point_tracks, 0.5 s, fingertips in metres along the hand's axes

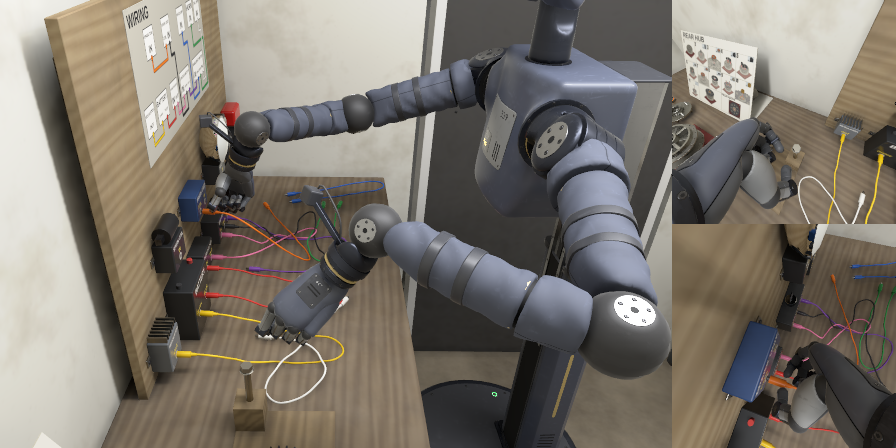R -272 -19 1195, -46 88 -6, 2 8 100, 7, tips 17 31 106, 18 63 108, 6 43 73, -10 39 63, -21 38 57. L -82 147 832, -28 49 82, 68 -51 53, 11, tips 18 -29 106, 18 -65 108, 6 -43 74, -10 -40 66, -21 -39 60. Base. Camera 781, 1 -86 -51
0: (237.5, 166.6, 1.203)
1: (210.2, 213.7, 1.182)
2: (213.2, 214.9, 1.209)
3 thumb: (0.017, 0.031, 0.106)
4 index: (0.018, 0.063, 0.108)
5 middle: (0.006, 0.043, 0.073)
6 ring: (-0.010, 0.039, 0.063)
7 little: (-0.021, 0.038, 0.057)
10: (299.4, 288.1, 0.733)
11: (289.0, 313.0, 0.840)
12: (274.4, 324.9, 0.824)
13 thumb: (0.018, -0.029, 0.106)
14 index: (0.018, -0.065, 0.108)
15 middle: (0.006, -0.043, 0.074)
16 ring: (-0.010, -0.040, 0.066)
17 little: (-0.021, -0.039, 0.060)
base: (0.000, 0.000, 0.000)

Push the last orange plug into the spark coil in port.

0: (242.1, 166.4, 1.204)
1: (215.3, 213.7, 1.183)
2: (217.9, 214.8, 1.208)
3 thumb: (0.017, 0.033, 0.106)
4 index: (0.018, 0.061, 0.108)
5 middle: (0.006, 0.043, 0.074)
6 ring: (-0.009, 0.040, 0.066)
7 little: (-0.021, 0.039, 0.059)
10: (299.5, 287.7, 0.733)
11: (289.1, 312.6, 0.840)
12: (274.4, 324.7, 0.823)
17 little: (-0.021, -0.039, 0.059)
